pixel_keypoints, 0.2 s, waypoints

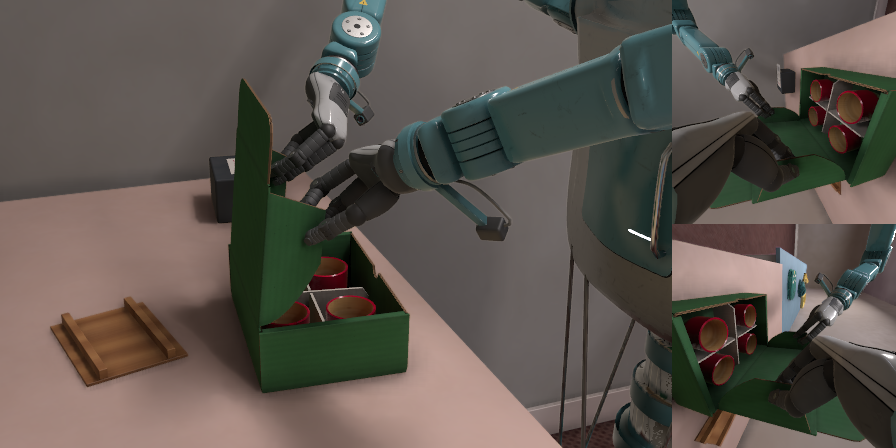R -69 -60 1030, -71 71 -3, 34 30 -89, 0, tips 15 32 123, 18 47 124, 4 45 123. L -24 4 877, -76 63 16, 19 45 -87, 3, tips 16 -34 123, 21 -48 125, 4 -57 123. Base. Camera 525, 0 -92 -39

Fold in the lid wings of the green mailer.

R522335507452433506456439507t501513496i501491496m500499500 L577408509491523511488510507t499489497i499510496m500498501
